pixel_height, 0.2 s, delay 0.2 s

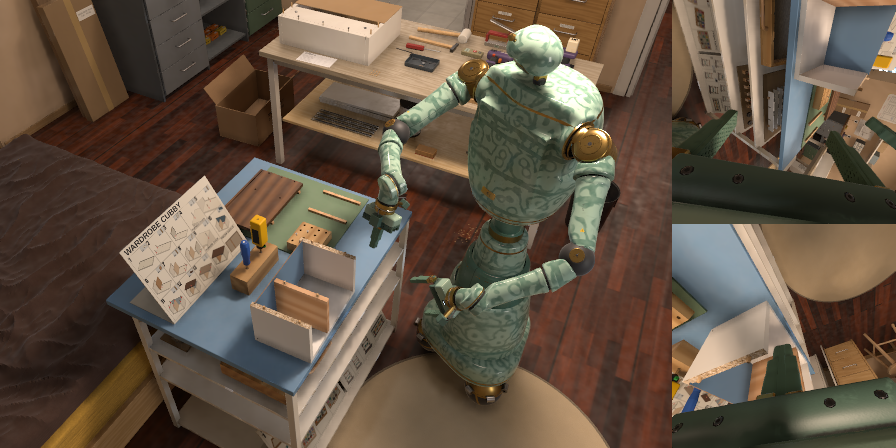R 118 1331 1310, -24 94 -25, 76 1 -65, 0. L 265 1423 1171, -62 58 53, -42 -82 40, 110. Base. Camera 1562, 0 69 72, 100 0 0

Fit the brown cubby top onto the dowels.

R371242229500500500501 L419295138500500500500 B490489500
